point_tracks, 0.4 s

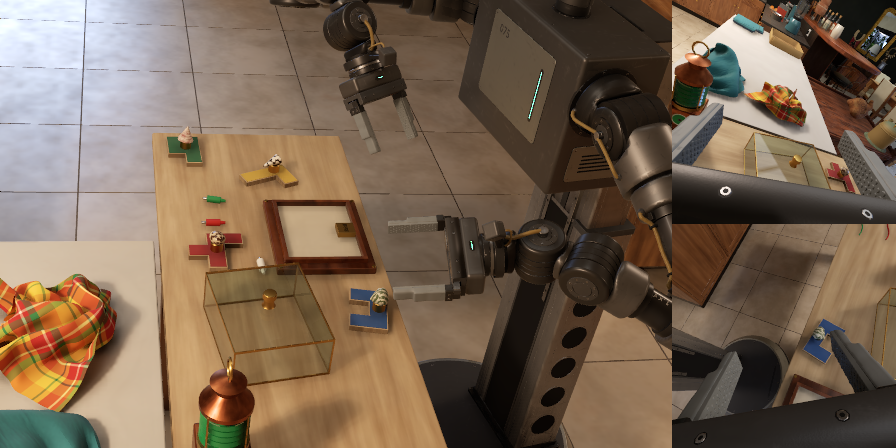R 98 -148 1740, 36 93 7, -72 32 -62, 85. L 92 52 1468, -100 5 2, -3 -78 62, 110. Base. Camera 1175, 13 -81 -58
0: (366.9, 73.3, 1.731)
1: (411.5, 130.1, 1.772)
2: (370.4, 146.3, 1.707)
10: (479.2, 254.0, 1.466)
11: (394.6, 223.6, 1.508)
12: (400.8, 294.7, 1.428)
base: (0.000, 0.000, 0.000)

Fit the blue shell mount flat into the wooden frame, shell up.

0: (368.2, 132.4, 1.698)
1: (400.5, 190.1, 1.756)
2: (371.7, 206.8, 1.701)
10: (479.3, 253.5, 1.466)
11: (394.8, 223.1, 1.508)
12: (400.9, 294.1, 1.428)
